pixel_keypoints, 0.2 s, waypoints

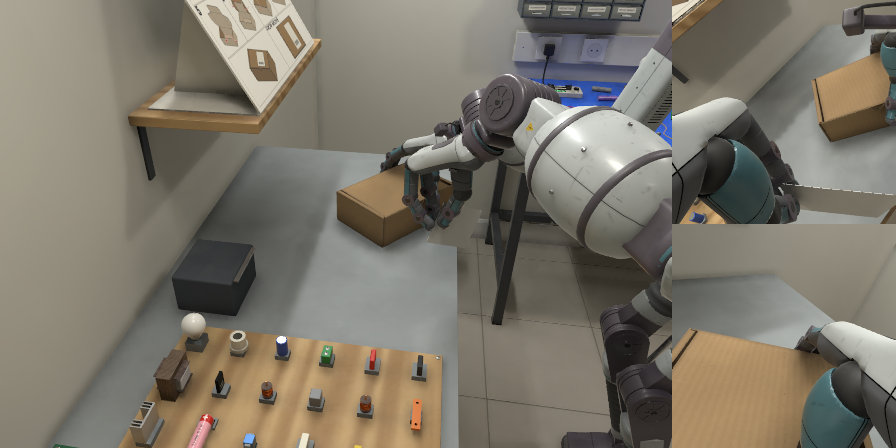R 159 -69 1229, -26 88 40, -47 -48 74, 119, tips 21 -33 141, 30 149 140, 6 151 140. L 166 -14 941, 1 84 55, 85 28 -45, 0, tips 22 -40 152, 29 -57 153, 6 -59 154. Base. Camera 1467, -1 -84 -55

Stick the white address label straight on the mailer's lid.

R587378500588475500553434500t500502501i500499500m500496502 L602391500602489499589484501t500500500i500501499m500501499 B500500500
